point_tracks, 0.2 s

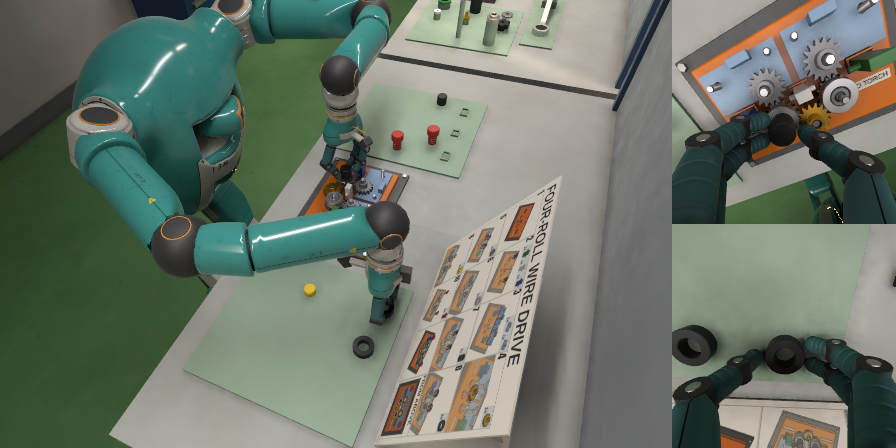R 90 153 876, 7 65 76, 31 -74 60, 41, tips 0 -29 145, 12 29 147, -12 29 146. L 21 -124 1042, 6 64 76, -80 49 -35, 26, tips 0 22 145, 12 -21 147, -12 -21 146. Base. Camera 786, -6 -65 -76
0: (383.6, 267.7, 0.785)
1: (378.6, 318.3, 0.858)
2: (386.7, 290.9, 0.895)
3: (0.000, -0.029, 0.145)
4: (0.012, 0.029, 0.147)
5: (-0.012, 0.029, 0.146)
10: (341.7, 124.1, 0.951)
11: (336.0, 172.0, 1.034)
12: (352.5, 162.7, 1.050)
13: (0.000, 0.022, 0.145)
14: (0.012, -0.021, 0.147)
15: (-0.012, -0.021, 0.146)
base: (0.000, 0.000, 0.000)

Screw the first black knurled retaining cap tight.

0: (383.5, 267.8, 0.785)
1: (378.6, 318.4, 0.858)
2: (386.7, 291.1, 0.895)
10: (342.3, 124.3, 0.950)
11: (340.2, 174.3, 1.029)
12: (348.9, 161.0, 1.055)
